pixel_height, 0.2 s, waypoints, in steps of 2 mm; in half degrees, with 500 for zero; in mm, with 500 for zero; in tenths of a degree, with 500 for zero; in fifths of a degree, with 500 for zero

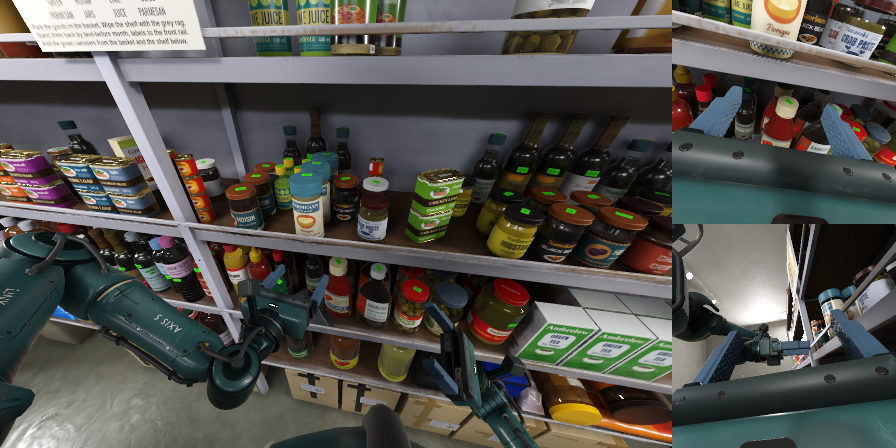R 172 391 215, -62 -75 23, 34 1 94, 100. L -73 365 326, 31 13 94, 95 -1 -31, 91. Base. Head 10 35. Camera 1437, 0 57 82, 100 0 0

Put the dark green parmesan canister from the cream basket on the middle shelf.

R431333523 L292295517493516503500 B500500500
